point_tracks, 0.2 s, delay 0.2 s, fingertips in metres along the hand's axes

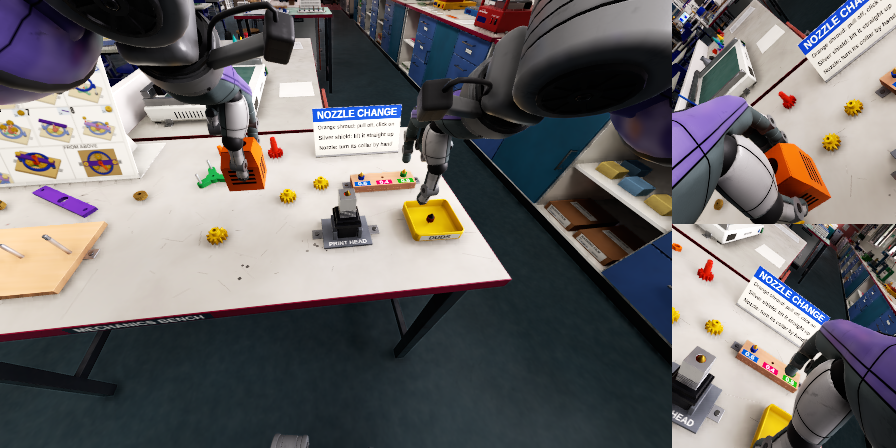R 118 -74 344, -1 59 81, -10 -81 58, 48, tips 16 4 124, 15 91 125, 6 44 74, -10 41 66. L -130 -93 330, -9 67 74, 12 74 -66, 45, tips 16 -19 125, 24 -78 126, 6 -78 125, -10 -44 55. Camera 378, 0 -66 -75
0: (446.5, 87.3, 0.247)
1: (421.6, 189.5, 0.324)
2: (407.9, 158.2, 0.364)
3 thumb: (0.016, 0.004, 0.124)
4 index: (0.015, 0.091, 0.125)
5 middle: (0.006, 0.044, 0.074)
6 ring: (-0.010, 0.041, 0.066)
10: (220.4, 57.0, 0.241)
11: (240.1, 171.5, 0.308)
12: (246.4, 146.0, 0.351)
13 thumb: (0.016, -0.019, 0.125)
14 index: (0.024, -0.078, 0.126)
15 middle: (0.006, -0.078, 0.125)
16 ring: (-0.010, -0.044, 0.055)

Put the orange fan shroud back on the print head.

0: (560.9, 67.0, 0.211)
1: (502.9, 187.9, 0.288)
2: (476.6, 152.9, 0.329)
3 thumb: (0.016, 0.002, 0.125)
4 index: (0.015, 0.091, 0.126)
5 middle: (0.006, 0.044, 0.073)
10: (315.2, 70.8, 0.261)
11: (313.8, 172.0, 0.334)
12: (312.1, 153.3, 0.366)
13 thumb: (0.017, -0.038, 0.121)
14 index: (0.023, -0.068, 0.124)
15 middle: (0.006, -0.070, 0.123)
